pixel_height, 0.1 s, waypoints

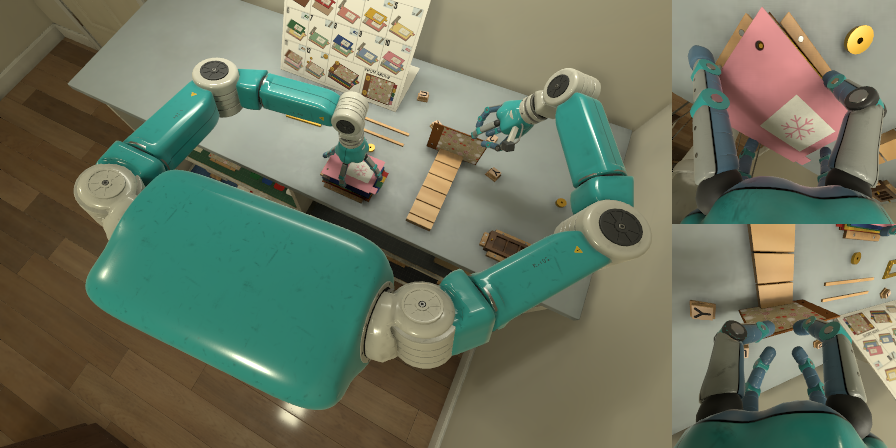R 321 707 488, -41 89 21, -22 -32 92, 32, tips 0 -23 123, 23 0 123, 0 23 123, -23 0 123. L -3 792 455, 1 100 -3, 46 2 89, 102, tips 0 59 123, 86 0 117, 0 -56 123, -80 0 120. Base. Camera 845, -6 94 34, 100 6 0

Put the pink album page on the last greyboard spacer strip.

R482133139500500500499t500500500i500500500m500500500r500500500 L352167050501499499486t500494501i502500499m500511500r500500500 B500500500
